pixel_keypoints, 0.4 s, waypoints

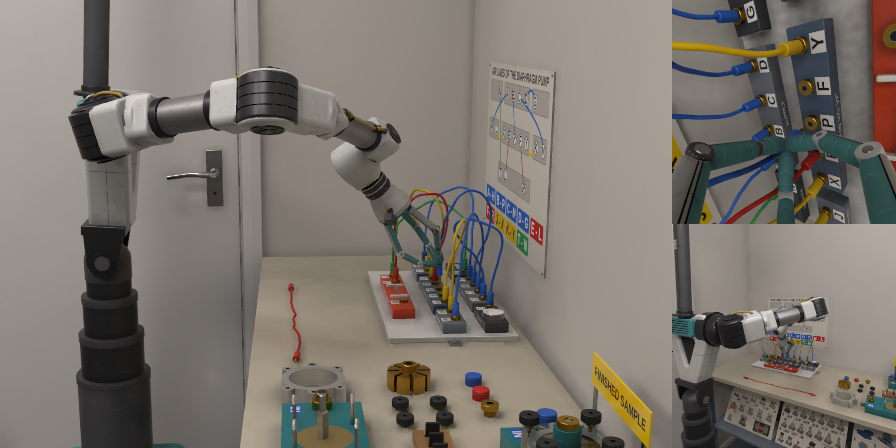R 216 76 1911, 62 71 34, -67 26 69, 1, tips 0 -5 200, 6 4 198, -6 6 200. Base. Camera 583, 0 -98 -21

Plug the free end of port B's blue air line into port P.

R565500503601559503595561500t500508497i496497498m510492495 B500500500
